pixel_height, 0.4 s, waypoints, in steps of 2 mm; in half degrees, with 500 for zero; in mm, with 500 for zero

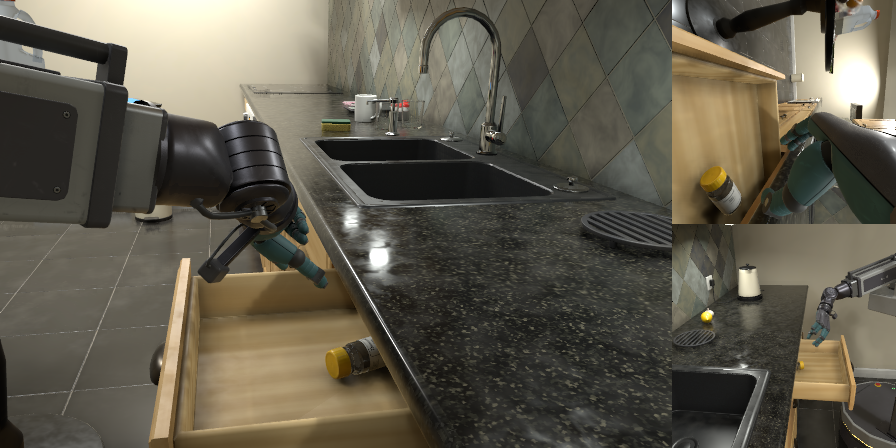R -39 263 660, 54 74 39, -56 -2 83, 66, tips 15 7 122, 23 88 123, 6 88 123, -9 32 78, -19 32 70. Camera 1165, 1 30 95, 100 -2 0

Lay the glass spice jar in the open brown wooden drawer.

R299265452500500500501t500500500i500500500m500500500r500500500l501500500
